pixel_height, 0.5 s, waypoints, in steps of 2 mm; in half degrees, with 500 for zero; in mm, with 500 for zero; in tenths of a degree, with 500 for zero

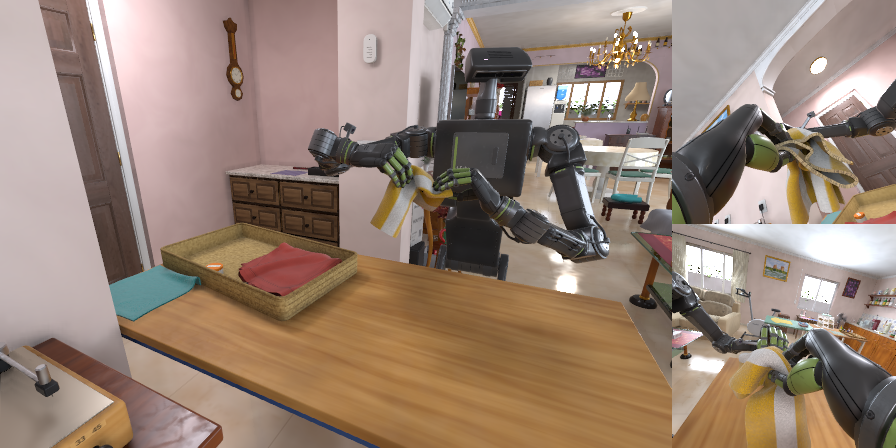R 169 147 826, 68 73 6, 61 -51 -61, 8, tips 25 35 124, 19 61 127, 4 56 126, -13 49 122, -28 50 109. L 255 167 813, -92 13 37, 14 99 -2, 4, tips 15 -33 125, 22 -52 126, 4 -52 126, -12 -47 122, -28 -49 109. Base. Camera 1295, 0 31 95, 100 1 0

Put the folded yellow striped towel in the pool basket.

R400182568500500500492t492521492i500482493m501494497r500500500l500501500 L438182568507498467496t502477492i498512495m500505498r500501500l500500500 B500500500
